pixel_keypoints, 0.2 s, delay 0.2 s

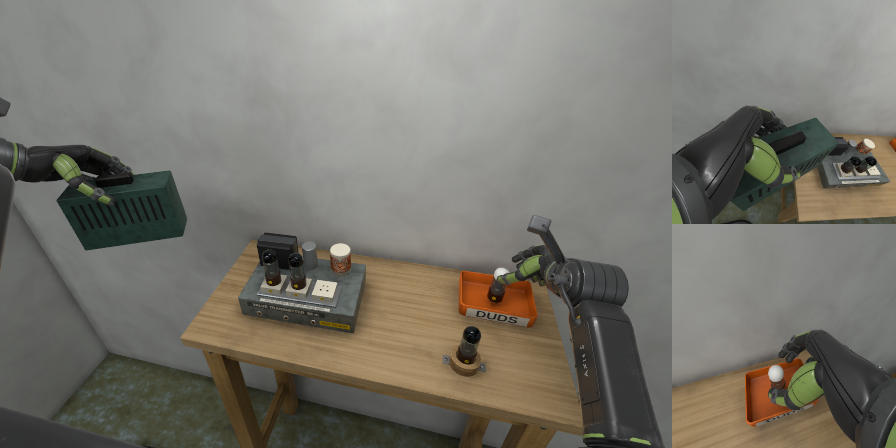R 350 92 722, -37 33 87, 75 -44 49, 50, tips 15 14 124, 24 80 126, 6 79 125, -10 40 66, -21 40 59. L -399 -67 665, 72 56 41, 0 59 -81, 60, tips 15 -9 125, 21 -85 125, 4 -83 125, -13 -81 122, -28 -86 110. Base. Camera 1443, -3 -82 -58

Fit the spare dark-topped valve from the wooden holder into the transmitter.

R717541451661602438672566452t500500500i500500500m500500500r500500499l499500499 L215382499274458509291431491t507435469i500538490m501520495r501508499l500499500 B500500500
